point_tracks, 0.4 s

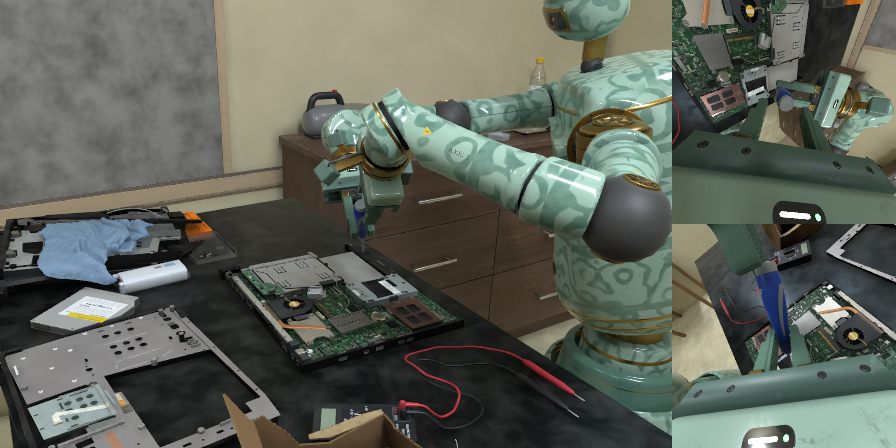R 44 8 1054, 13 85 -51, -99 14 -2, 17. L 50 -34 978, -12 44 89, -13 -90 42, 46. Camera 532, 1 -93 -36
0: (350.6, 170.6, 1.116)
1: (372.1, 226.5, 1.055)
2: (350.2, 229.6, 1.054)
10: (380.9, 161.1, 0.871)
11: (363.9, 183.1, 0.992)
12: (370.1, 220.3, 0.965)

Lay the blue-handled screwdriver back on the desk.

0: (354.7, 167.8, 1.111)
1: (369.7, 223.0, 1.044)
2: (360.7, 228.3, 1.056)
10: (371.1, 177.4, 0.841)
11: (353.9, 187.1, 0.964)
12: (358.8, 227.8, 0.944)
